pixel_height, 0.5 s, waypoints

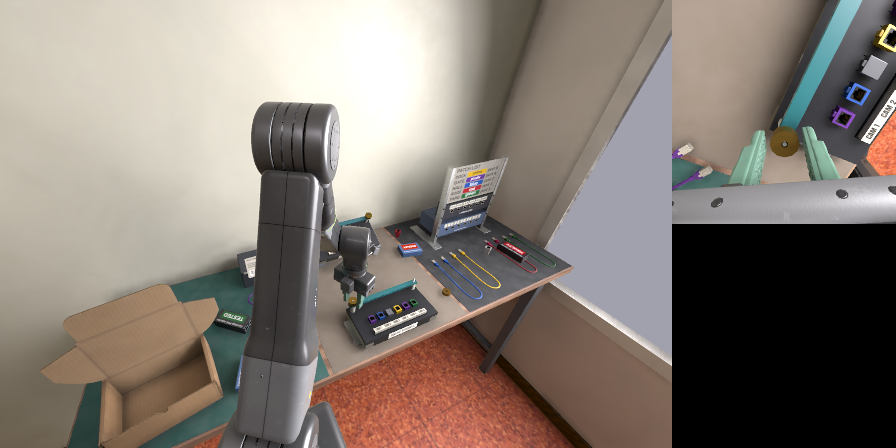R 50 649 532, 0 100 0, 80 0 -60, 36. Base. Camera 731, 0 57 82, 100 0 0

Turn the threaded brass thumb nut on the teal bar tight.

R352299082500479500464 B500500500
